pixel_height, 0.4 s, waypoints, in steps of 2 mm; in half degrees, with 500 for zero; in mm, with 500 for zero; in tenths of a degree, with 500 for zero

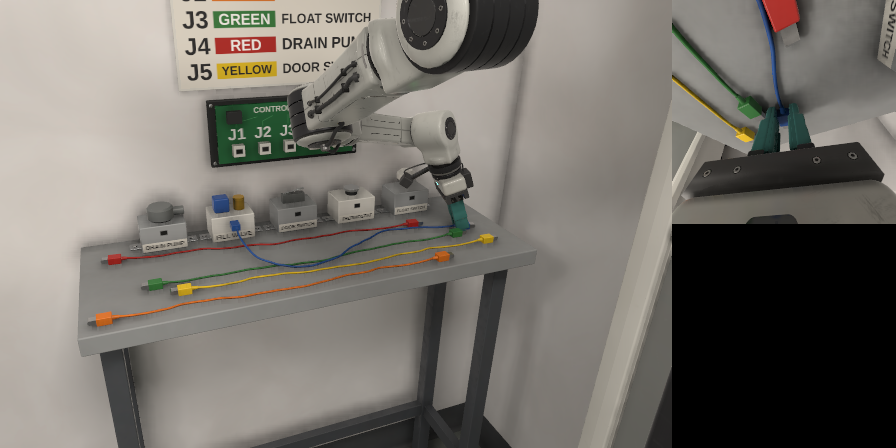R 285 505 1122, 34 94 4, -9 -1 100, 17. Base. Camera 1371, 1 42 91, 100 -2 0

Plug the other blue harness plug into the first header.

R453203456500485500483 B500500500
